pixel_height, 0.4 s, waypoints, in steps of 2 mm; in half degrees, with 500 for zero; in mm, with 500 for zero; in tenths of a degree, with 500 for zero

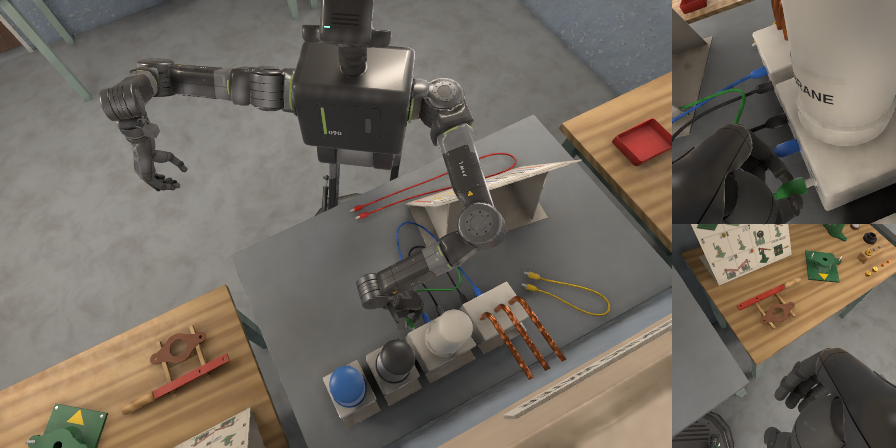R -455 886 548, 45 88 14, -52 39 -76, 28, tips 15 25 124, 21 69 125, 4 68 125, -12 69 122, -28 71 110. L 135 1204 240, 5 93 -37, -88 -14 -46, 4, tips 18 -33 124, 17 -59 125, 6 -45 62, -11 -43 55, -22 -42 50. Base. Camera 2089, -6 91 41, 100 6 0

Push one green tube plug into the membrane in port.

R177175601500500500501t500500500i500500500m500500500r500500500l500500500 L410324443496499497496t504474490i504526487m500500500r500500500l500500500 B500500500
